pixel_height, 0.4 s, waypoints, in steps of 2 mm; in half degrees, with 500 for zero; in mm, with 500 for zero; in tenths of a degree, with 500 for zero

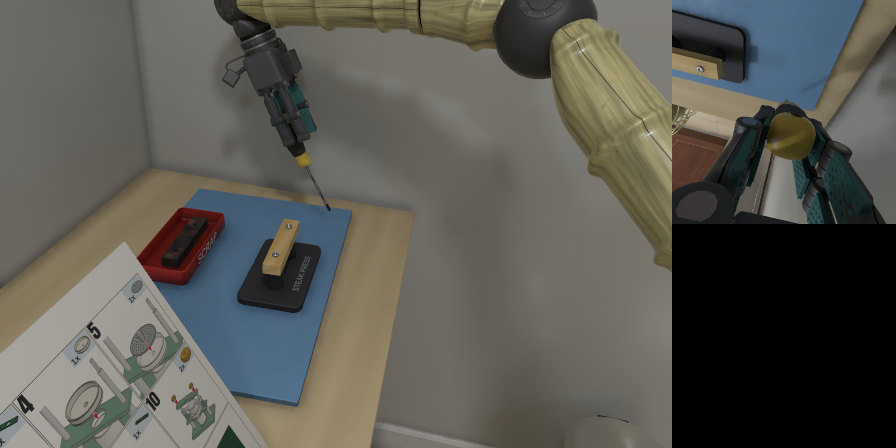R -45 364 903, 43 89 -12, 23 2 97, 31. Base. Camera 1360, 4 53 85, 100 -7 0

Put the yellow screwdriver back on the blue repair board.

R288147475500493494494 B500500500
